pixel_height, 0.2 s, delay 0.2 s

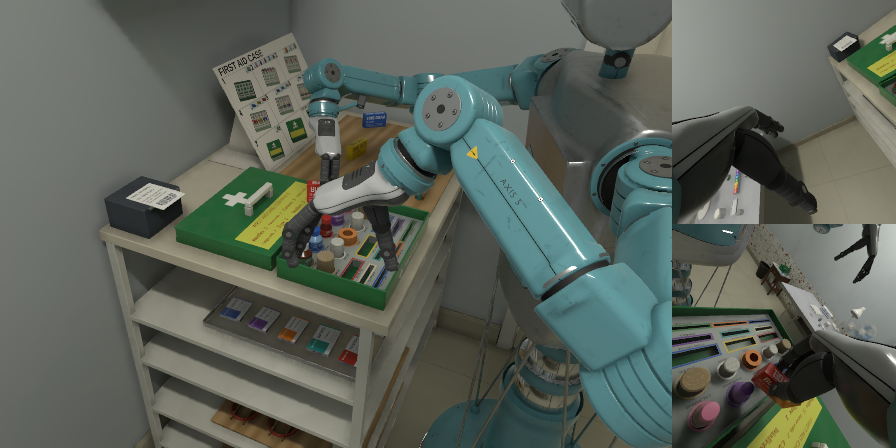R 9 552 992, 0 100 -1, 4 -1 -100, 15, tips 15 33 125, 22 64 126, 3 63 125. L 25 387 514, 0 100 0, 99 0 -11, 96, tips 15 12 123, 21 -106 124, 4 -106 125. Base. Camera 680, 2 55 83, 100 -4 0

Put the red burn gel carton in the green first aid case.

R338197128500441500485t499512497i500496499m500495498 L342257293 B500500500
